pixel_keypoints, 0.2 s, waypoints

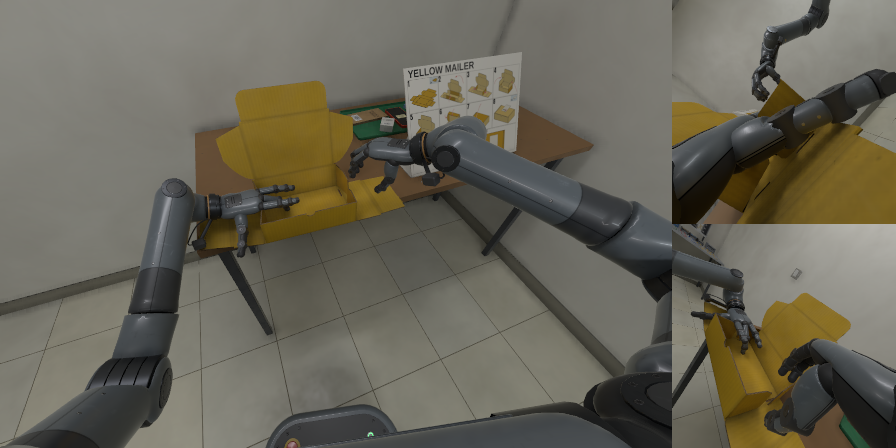R 74 -108 615, -31 49 82, -81 -59 5, 52, tips 17 11 124, 27 79 125, 6 80 124, -16 81 121. L -172 -16 701, 49 30 82, -82 48 31, 96, tips 123 0 32, 34 -148 90, 6 -90 130, -21 -138 104. Base. Head -7 49. Camera 1259, 0 -66 -75

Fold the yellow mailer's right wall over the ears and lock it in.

R561375487547442492526415499t500502500i500500500m500500500r500500500 L403473518422510513452482519t500500500i501499498m500515499r500500500 B500500500
